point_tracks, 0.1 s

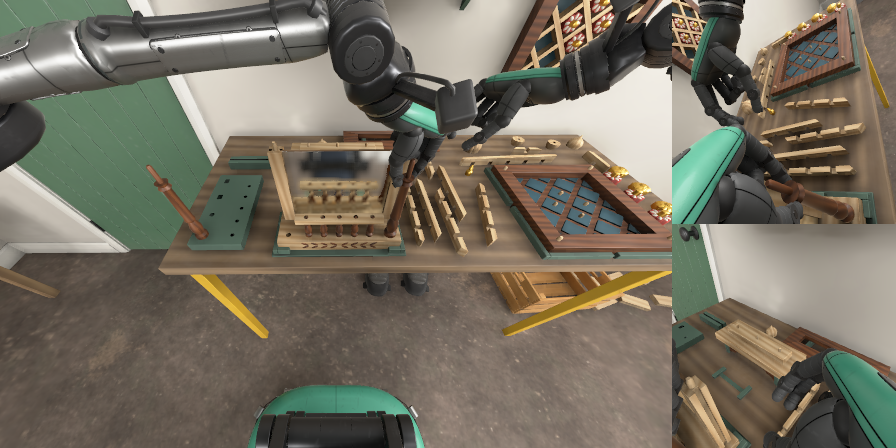R 221 -156 397, -53 67 52, -35 -73 58, 28, tips 14 25 124, 24 68 125, 6 68 125, -10 40 66, -22 39 59. L 114 -78 363, 0 58 81, -86 41 -30, 7, tips 15 -30 124, 16 -60 125, 7 -45 62, -10 -42 56, -22 -42 50. Base. Head 0 38. Camera 423, 0 -63 -78
0: (525.4, 65.1, 0.335)
1: (468.9, 142.2, 0.383)
2: (450.5, 128.4, 0.411)
3: (0.014, 0.025, 0.124)
4: (0.024, 0.068, 0.125)
5: (0.006, 0.068, 0.125)
6: (-0.010, 0.040, 0.066)
7: (-0.022, 0.039, 0.059)
10: (431.2, 98.3, 0.265)
11: (399.0, 178.1, 0.359)
12: (411.9, 172.2, 0.367)
13: (0.015, -0.030, 0.124)
14: (0.016, -0.060, 0.125)
15: (0.007, -0.045, 0.062)
16: (-0.010, -0.042, 0.056)
17: (-0.022, -0.042, 0.050)
base: (0.000, 0.000, 0.000)
head: (0.000, 0.668)

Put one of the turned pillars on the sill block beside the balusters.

0: (525.4, 65.1, 0.335)
1: (469.0, 142.3, 0.383)
2: (450.5, 128.3, 0.412)
3: (0.015, 0.024, 0.124)
4: (0.024, 0.069, 0.125)
10: (431.3, 98.7, 0.265)
11: (400.8, 177.6, 0.360)
12: (410.3, 173.3, 0.366)
13: (0.017, -0.042, 0.121)
14: (0.018, -0.050, 0.122)
head: (0.003, 0.667)
